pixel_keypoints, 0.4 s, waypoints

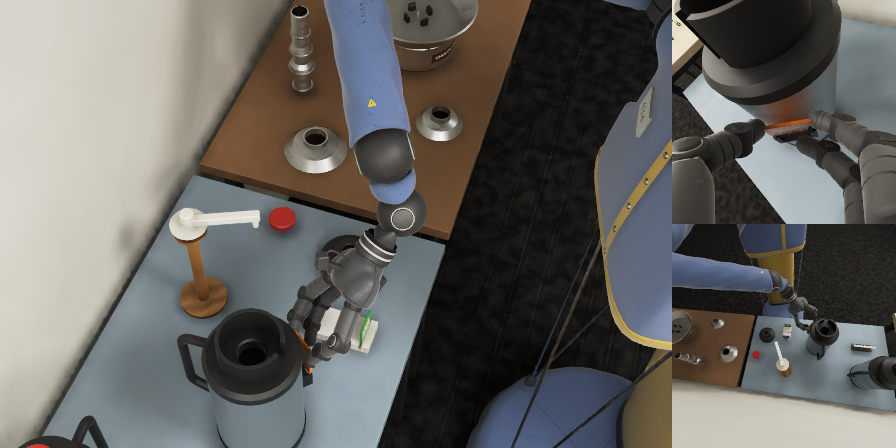R -42 190 1483, -54 79 28, -32 -50 80, 38, tips 0 -31 176, 15 35 178, -15 25 176. Base. Camera 1500, 0 -60 -80

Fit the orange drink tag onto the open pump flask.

R511587500474685507466659498t500508498i500488497m500500500 B500500500
